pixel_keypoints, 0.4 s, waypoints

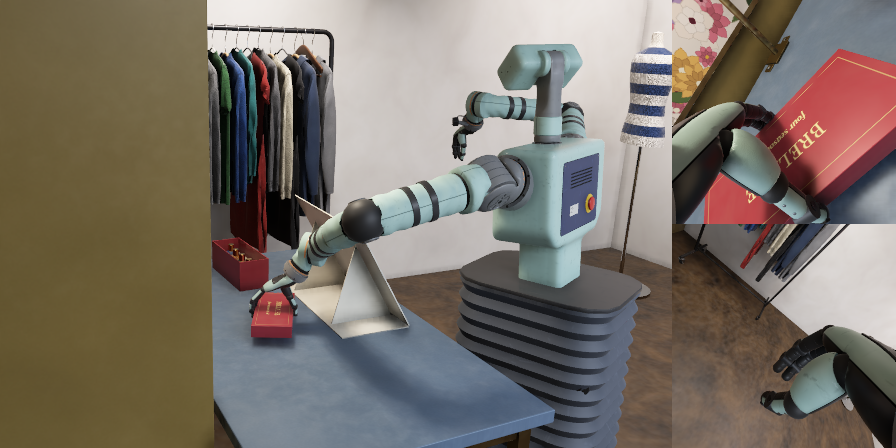R 400 -220 2170, -3 96 27, -21 -27 94, 23, tips 12 22 104, 18 57 105, 3 58 105. L -156 225 1691, -3 96 27, 100 3 1, 81, tips 14 12 101, 18 -92 101, 3 -90 104. Base. Camera 707, 3 -96 -27

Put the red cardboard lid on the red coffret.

R624342500624399502620396498t500500500m500499500 L438510485457580485419578485t498478504i500515504m501517502 B500500500
